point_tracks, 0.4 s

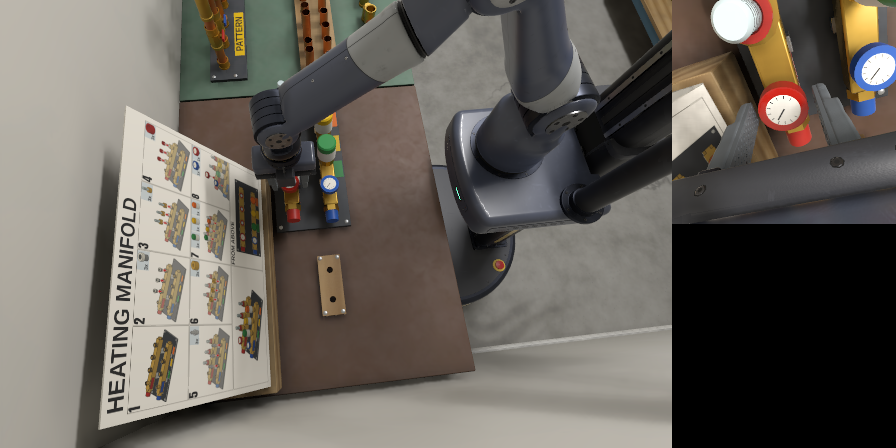R -96 -86 755, -2 31 95, 99 -10 6, 51. Base. Camera 801, 3 -31 -95
0: (282.0, 153.1, 0.641)
1: (271.7, 183.2, 0.753)
2: (305.7, 180.1, 0.757)
base: (0.000, 0.000, 0.000)

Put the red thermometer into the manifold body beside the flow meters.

0: (280.5, 147.9, 0.623)
1: (270.0, 179.6, 0.735)
2: (304.8, 176.5, 0.739)
